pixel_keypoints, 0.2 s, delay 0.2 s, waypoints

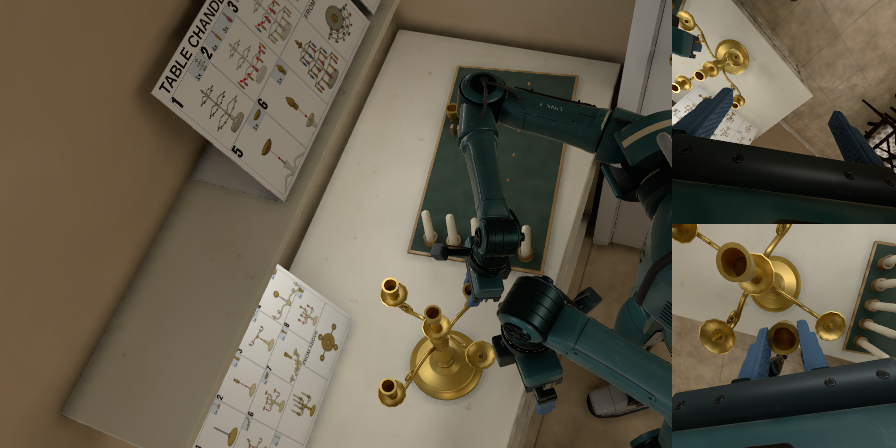R 255 128 1417, -5 51 86, -8 -86 50, 30. L 267 198 1049, 21 48 85, 22 83 -52, 110. Base. Camera 1626, -21 -48 -85

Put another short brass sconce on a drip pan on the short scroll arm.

R656631455642683462640667452 L691665499 B499500500
